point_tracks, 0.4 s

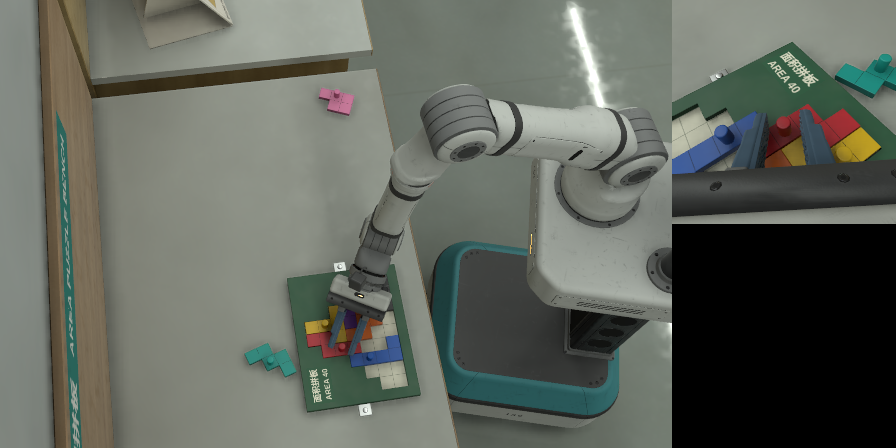R 13 227 1709, -32 93 17, -93 -34 11, 28. Base. Camera 1676, 6 -42 -91
0: (362.5, 284.9, 1.689)
1: (353.8, 348.3, 1.707)
2: (329.6, 339.1, 1.712)
base: (0.000, 0.000, 0.000)

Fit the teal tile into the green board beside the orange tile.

0: (360.4, 281.1, 1.673)
1: (351.6, 345.0, 1.691)
2: (327.2, 335.8, 1.697)
